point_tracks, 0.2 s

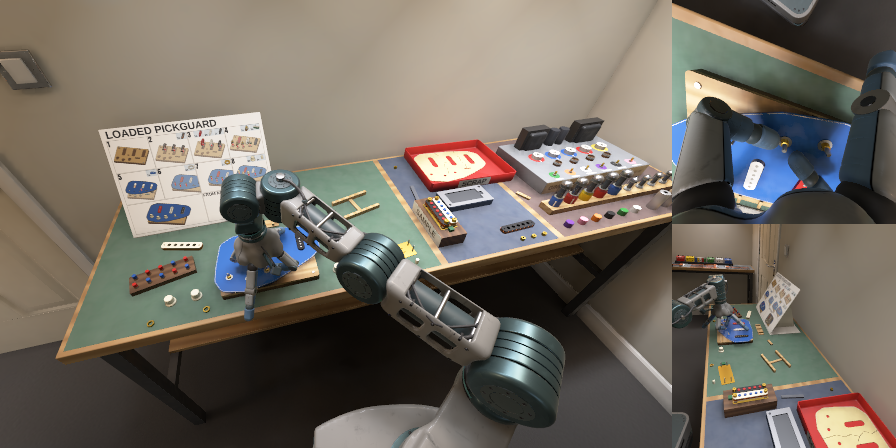R -173 121 739, 2 64 77, -98 -12 13, 21, tips 0 -20 127, 124 0 138, 0 20 128, -124 0 138. Base. Head -3 44. Camera 619, 0 -72 -69
0: (256.4, 242.7, 0.647)
1: (274.8, 271.6, 0.737)
2: (259.4, 269.3, 0.742)
3: (0.000, -0.020, 0.127)
4: (0.124, 0.000, 0.138)
5: (0.000, 0.020, 0.128)
6: (-0.124, 0.000, 0.138)
base: (0.000, 0.000, 0.000)
head: (-0.046, 0.767)

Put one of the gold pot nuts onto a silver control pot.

0: (253.8, 236.8, 0.633)
1: (273.0, 267.1, 0.722)
2: (257.3, 264.8, 0.728)
5: (0.000, 0.019, 0.128)
6: (-0.123, 0.000, 0.139)
head: (-0.045, 0.768)
